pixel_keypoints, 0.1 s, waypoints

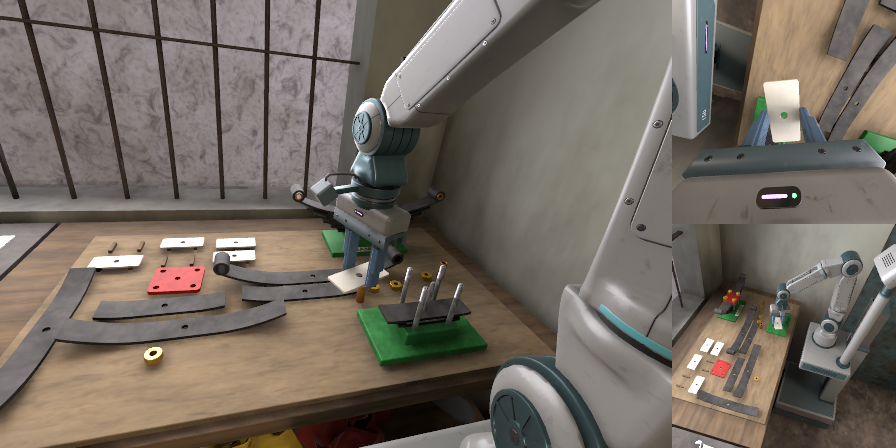R 39 75 515, -12 89 43, -62 -41 67, 44. Base. Camera 462, 11 -89 -44

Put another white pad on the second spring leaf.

R571449526568565524546537525 B500500500
